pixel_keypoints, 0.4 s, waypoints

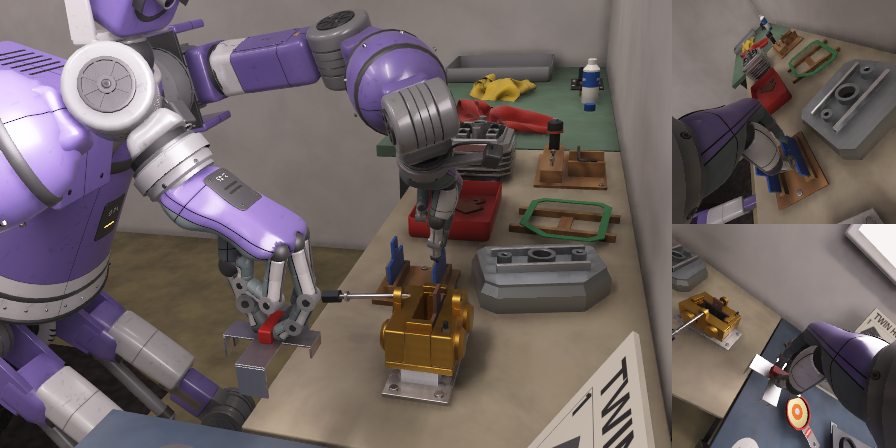R -55 80 569, 7 93 37, 94 6 -32, 7, tips 15 36 124, 23 58 125, 6 58 125, -10 43 56. L 136 27 882, -1 92 39, -32 37 -87, 11, tips 15 -29 124, 15 -66 125, 6 -43 74, -10 -40 66. Base. Camera 431, -7 -93 -37

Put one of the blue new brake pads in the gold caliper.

R420439501425637498446641502t500513495i499494498m499492496r500499501 L608390495600525502602516491t501483495i502517495m500500496r500500496 B500500500
